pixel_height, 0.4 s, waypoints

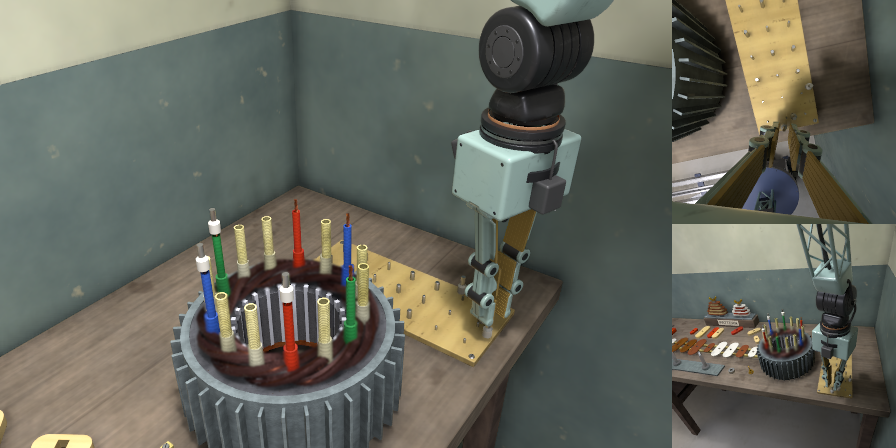R 204 496 609, 0 100 0, 84 0 54, 18. Camera 565, -1 52 85, 100 1 0

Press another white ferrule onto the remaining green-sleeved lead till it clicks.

R489311051
